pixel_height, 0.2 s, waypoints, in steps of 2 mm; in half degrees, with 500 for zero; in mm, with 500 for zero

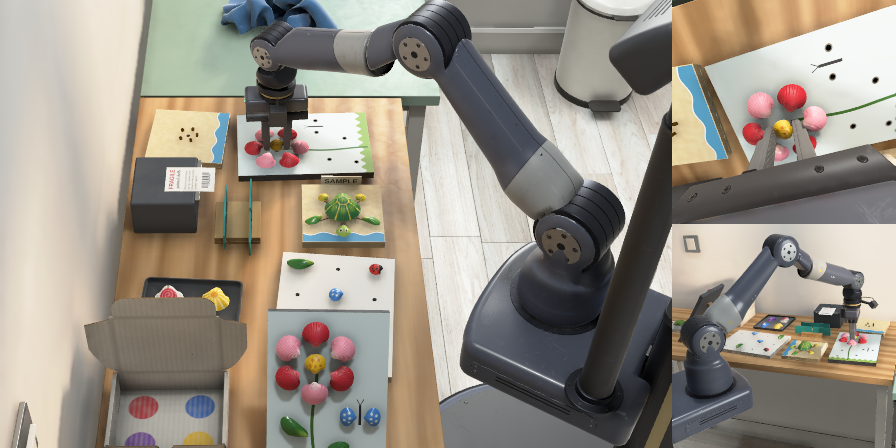R -61 1393 1560, 0 100 2, 100 0 10, 26. Camera 2230, 3 72 70, 100 -4 0

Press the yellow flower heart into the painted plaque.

R276144415500500500490
